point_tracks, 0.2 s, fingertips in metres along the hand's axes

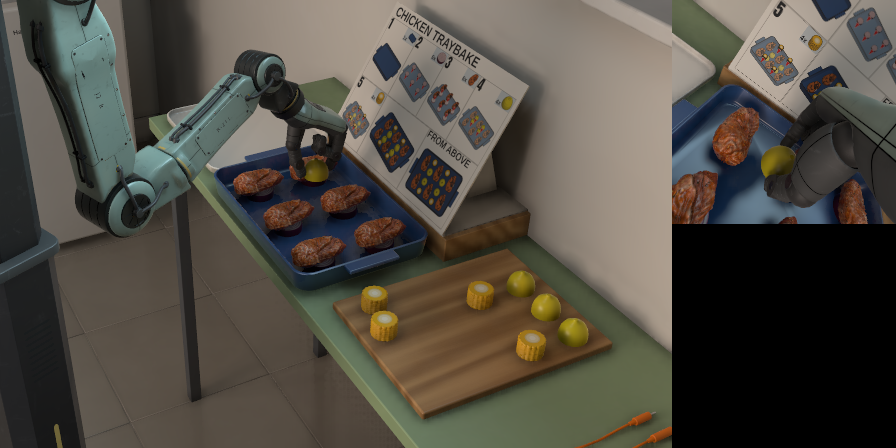R -39 -112 1885, -3 83 56, 87 -25 41, 24, tips 20 26 149, 20 85 150, 8 54 76, -13 52 67. Base. Camera 1900, 2 -83 -56
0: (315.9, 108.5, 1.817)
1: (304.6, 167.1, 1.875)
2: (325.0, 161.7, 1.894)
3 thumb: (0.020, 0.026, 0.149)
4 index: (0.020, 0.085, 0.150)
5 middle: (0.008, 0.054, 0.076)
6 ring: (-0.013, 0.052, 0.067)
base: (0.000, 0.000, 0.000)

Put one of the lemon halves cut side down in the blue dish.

0: (315.8, 116.7, 1.827)
1: (308.0, 173.8, 1.888)
2: (321.5, 170.3, 1.900)
3 thumb: (0.020, 0.036, 0.147)
4 index: (0.021, 0.076, 0.148)
5 middle: (0.008, 0.053, 0.077)
6 ring: (-0.013, 0.051, 0.068)
base: (0.000, 0.000, -0.001)
